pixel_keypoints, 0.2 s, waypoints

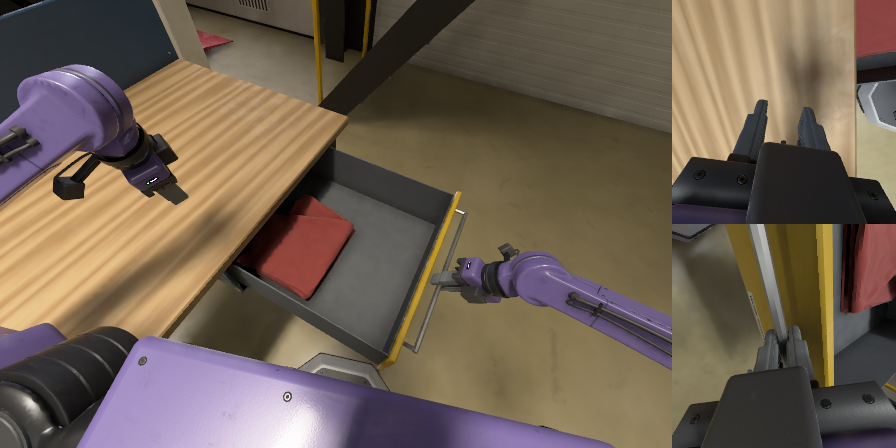R 246 137 636, -49 22 85, -72 -65 -25, 12. L -307 -68 503, -8 30 95, 61 77 -19, 36. Base. Head 12 57. Camera 1358, 0 -54 -84

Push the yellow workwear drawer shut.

R632569520589577514584570519 L296392503344461502329428502 B500500500 E501500
